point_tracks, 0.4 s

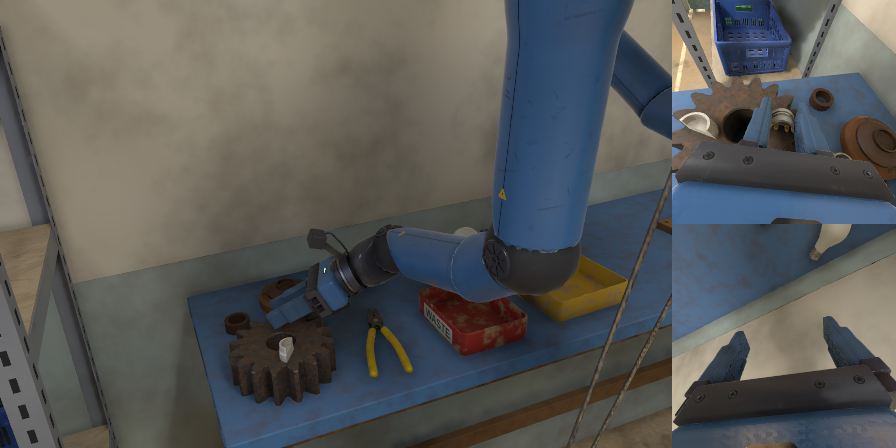R 431 -205 1212, -9 68 73, -99 0 -12, 94. L -96 145 965, -85 48 22, 2 -39 92, 31. Base. Camera 595, -7 -91 -40
0: (564.2, 74.2, 1.124)
1: (568.4, 124.7, 1.219)
2: (516.4, 123.6, 1.205)
10: (338.8, 277.8, 0.938)
11: (278.7, 302.8, 0.989)
12: (275.2, 319.3, 0.941)
base: (0.000, 0.000, 0.000)

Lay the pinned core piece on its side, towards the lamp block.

10: (338.8, 277.8, 0.938)
11: (279.1, 300.8, 0.995)
12: (274.8, 321.5, 0.935)
